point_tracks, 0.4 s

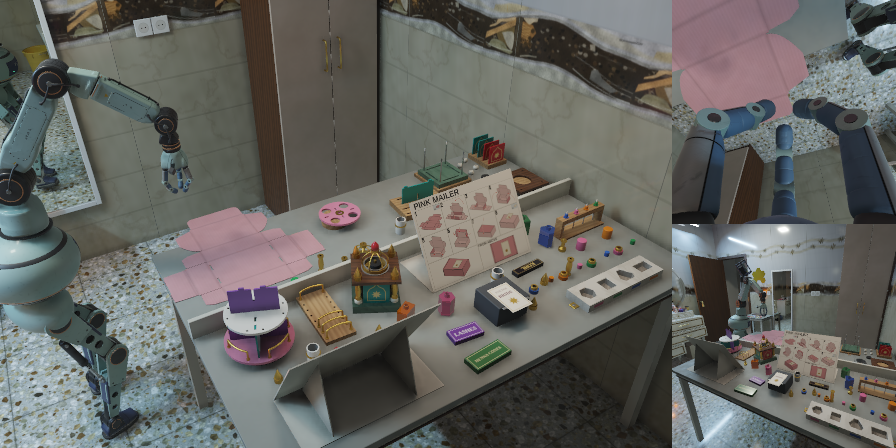R -542 -126 2067, 3 82 56, -93 -18 32, 21, tips 0 -18 146, 16 9 146, -16 9 146. Base. Camera 1271, -4 -83 -56
0: (172.8, 156.0, 2.000)
1: (184.2, 187.6, 2.061)
2: (174.4, 185.7, 2.074)
3: (0.000, -0.018, 0.146)
4: (0.016, 0.009, 0.146)
5: (-0.016, 0.009, 0.146)
base: (0.000, 0.000, 0.000)

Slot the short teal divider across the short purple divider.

0: (173.0, 156.0, 2.000)
1: (184.3, 187.6, 2.062)
2: (174.6, 185.7, 2.075)
4: (0.016, 0.010, 0.146)
5: (-0.015, 0.009, 0.146)
base: (0.114, 0.034, -0.048)
